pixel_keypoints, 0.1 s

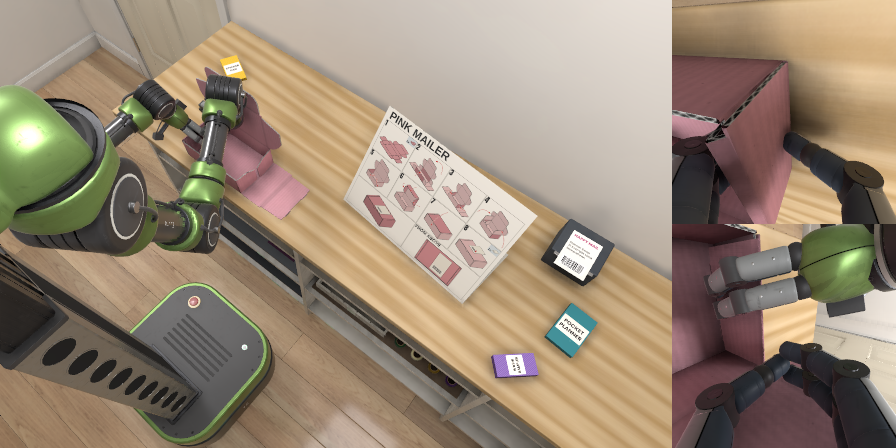R -350 -312 1296, -58 -23 78, -53 -62 -57, 0, tips 0 -4 145, 12 5 146, -12 5 146. L -397 -257 1372, 43 37 82, -65 -50 57, 9, tips 0 7 142, 12 -20 146, -12 -18 146. Base. Camera 1117, 0 -47 -88

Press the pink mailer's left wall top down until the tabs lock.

R382327517368327515364319515t500502499i500498499m500498499 L336335501364368499368372503t500496498i500505498m500508498 B500500500
